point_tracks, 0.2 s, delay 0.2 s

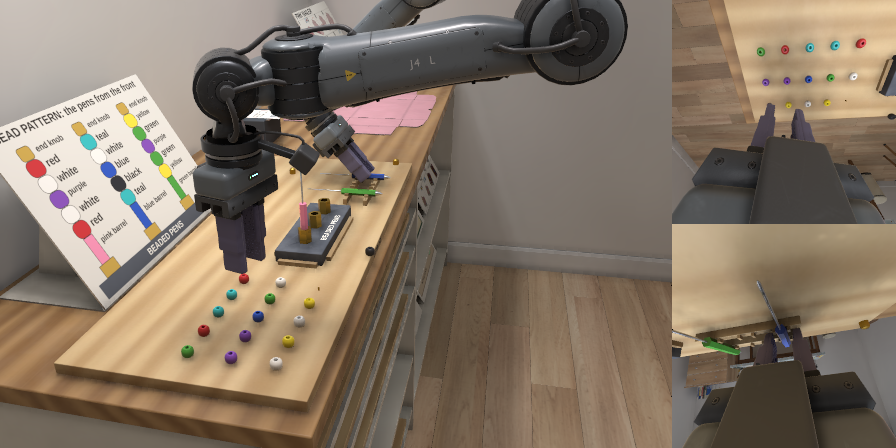R 60 -111 1308, 65 74 16, 26 -42 87, 26. L -111 38 759, 3 91 42, 49 -38 78, 27. Base. Camera 502, -4 -91 -42
0: (326.2, 126.6, 1.288)
1: (361.1, 174.2, 1.288)
2: (365.8, 166.7, 1.328)
10: (233.7, 161.1, 0.709)
11: (255.2, 246.6, 0.777)
12: (231.9, 262.6, 0.741)
base: (0.000, 0.000, 0.000)

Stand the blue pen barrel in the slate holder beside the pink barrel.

0: (326.4, 126.2, 1.288)
1: (361.8, 172.9, 1.292)
2: (365.4, 167.1, 1.323)
10: (233.8, 161.1, 0.709)
11: (255.3, 246.6, 0.777)
12: (232.0, 262.7, 0.741)
